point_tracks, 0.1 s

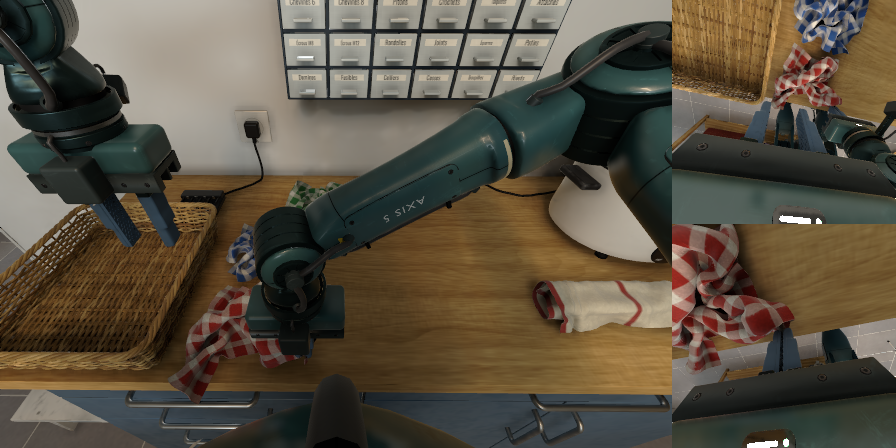R -47 177 408, -1 74 67, 100 0 1, 2. L -215 11 328, 0 74 67, 100 -1 0, 36. Base. Head 0 42. Camera 1358, 0 -74 -67
0: (295.4, 299.3, 0.327)
1: (295.0, 346.2, 0.408)
2: (310.1, 346.3, 0.408)
10: (86.8, 133.4, 0.247)
11: (172.7, 232.5, 0.328)
12: (123.5, 232.8, 0.327)
base: (0.000, 0.000, 0.000)
head: (0.001, 0.733)

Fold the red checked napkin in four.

0: (318.1, 286.3, 0.336)
1: (314.1, 334.8, 0.416)
2: (327.8, 334.8, 0.416)
10: (87.6, 133.4, 0.247)
11: (173.1, 232.5, 0.328)
12: (123.9, 232.7, 0.328)
